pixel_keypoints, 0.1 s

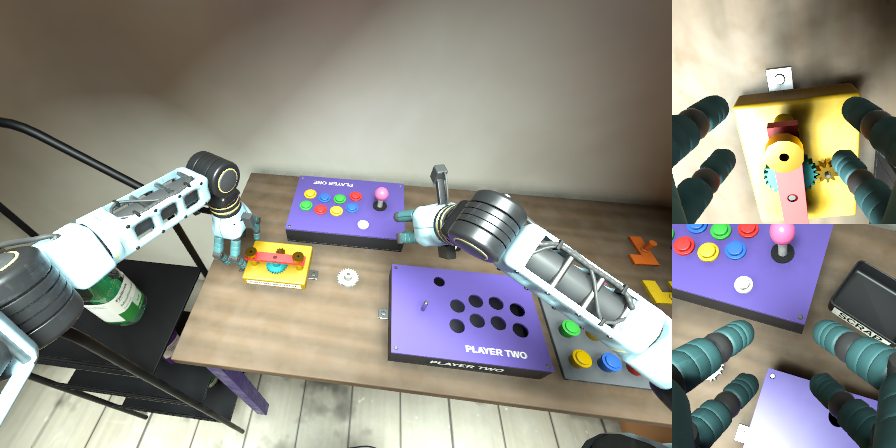R 155 -1 601, -12 -2 99, 98 -14 11, 33, tips 19 -25 131, 19 24 131, -19 24 131, -19 -24 131. L -214 54 724, 0 64 77, 25 -75 62, 64, tips 18 41 131, 19 -39 131, -19 -39 131, -19 39 131. Base. Head -7 50. Camera 681, 0 -64 -77

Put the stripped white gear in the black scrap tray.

R609499500566500499594495500t500500500i500500500m500500501r500500500 L388475468409504478399554471t500502500i500497500m500497500r500503500 B500500500
